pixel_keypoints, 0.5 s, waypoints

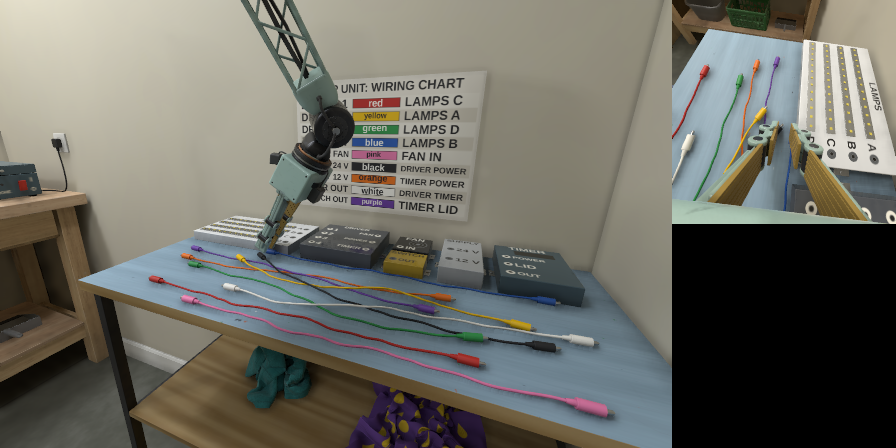R -176 42 791, -49 75 44, 39 -26 88, 23. Camera 1155, 0 -96 -29

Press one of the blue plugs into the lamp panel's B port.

R451473502
